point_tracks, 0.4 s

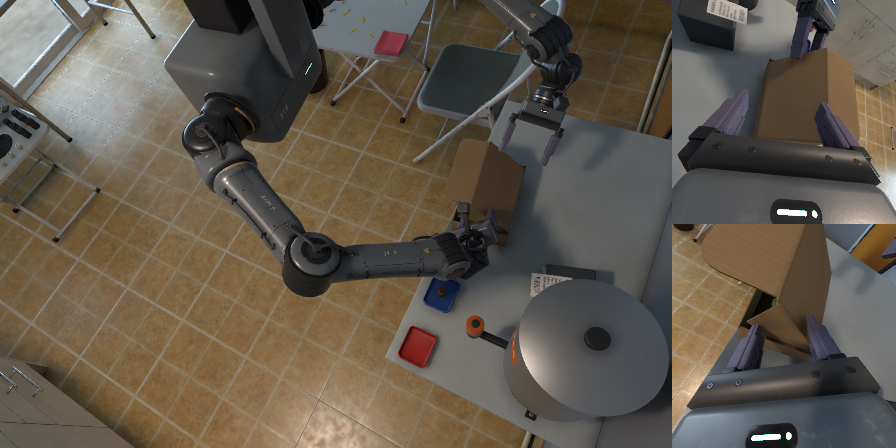R 359 -12 1157, 37 -42 83, 81 -30 -51, 61. L 463 -173 1133, -28 90 33, -93 -34 14, 94. Base. Camera 1217, -22 -42 -88
0: (471.6, 239.7, 1.057)
1: (462.0, 223.0, 1.178)
2: (493.0, 213.4, 1.137)
10: (543.6, 104.8, 1.093)
11: (499.9, 145.3, 1.141)
12: (545.4, 160.2, 1.125)
base: (0.000, 0.000, 0.000)

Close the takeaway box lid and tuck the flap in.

0: (471.2, 241.1, 1.054)
1: (461.7, 224.2, 1.174)
2: (492.6, 214.6, 1.134)
10: (540.5, 139.3, 1.129)
11: (503.3, 180.1, 1.140)
12: (537.6, 190.0, 1.182)
